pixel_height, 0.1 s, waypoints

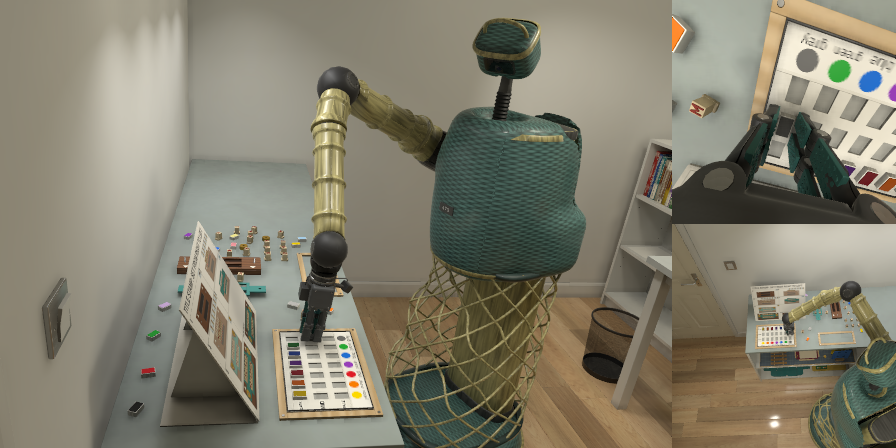R 6 768 1176, -11 99 2, 15 3 -99, 23. Base. Camera 799, 3 37 93, 100 -9 0

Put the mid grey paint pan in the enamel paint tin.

R310323049500499501500 B500500500
